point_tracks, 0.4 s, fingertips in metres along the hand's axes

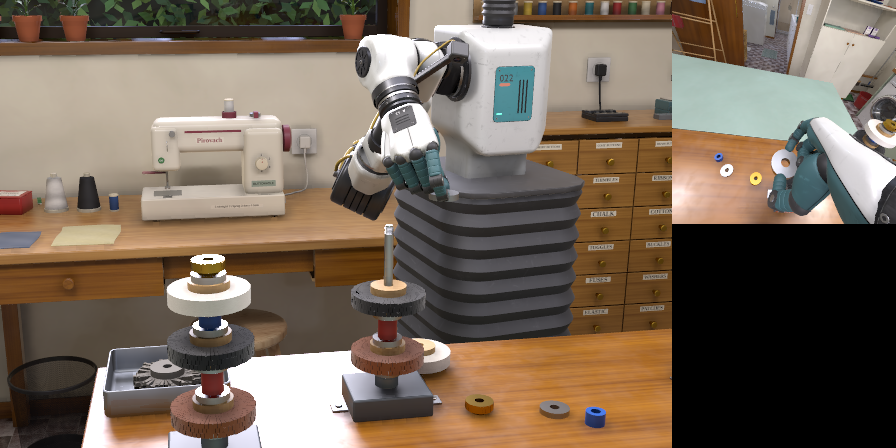R 147 -32 1173, 40 90 19, -13 26 -96, 21, tips 17 22 106, 17 71 108, 6 45 63, -11 42 56, -22 42 51. Base. Camera 551, 0 -97 -25
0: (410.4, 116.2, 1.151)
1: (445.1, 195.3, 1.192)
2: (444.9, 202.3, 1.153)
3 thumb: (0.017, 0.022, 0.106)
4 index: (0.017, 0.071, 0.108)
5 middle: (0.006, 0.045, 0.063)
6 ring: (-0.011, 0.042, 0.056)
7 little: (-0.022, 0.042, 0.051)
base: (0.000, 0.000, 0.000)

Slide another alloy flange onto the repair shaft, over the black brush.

0: (358.3, 127.4, 1.127)
1: (395.8, 209.5, 1.159)
2: (393.7, 214.1, 1.135)
3 thumb: (0.018, 0.035, 0.102)
4 index: (0.019, 0.058, 0.103)
6 ring: (-0.011, 0.043, 0.056)
7 little: (-0.021, 0.041, 0.052)
